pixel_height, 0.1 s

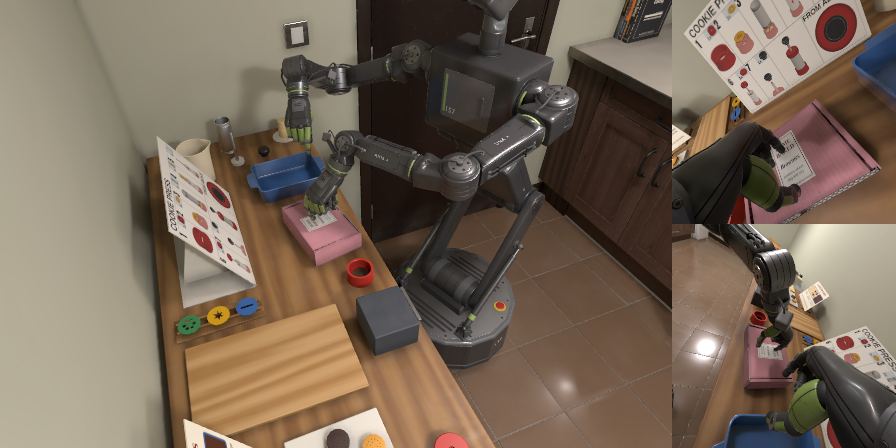R -122 753 1152, 7 99 -9, -2 -9 -100, 35, tips 15 12 125, 15 82 125, 6 43 74, -10 40 66, -21 39 60. L -83 863 978, 9 100 5, 87 -10 49, 31, tips 15 -16 124, 14 -82 125, 7 -43 74, -10 -40 66, -21 -39 60. Base. Camera 942, -4 68 73, 100 6 0

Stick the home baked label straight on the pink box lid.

R308143190500500500499t500500500m499500500r500500500l500500500 L319212078494500511499t500500500i500503500r500500500l500500500 B500500500
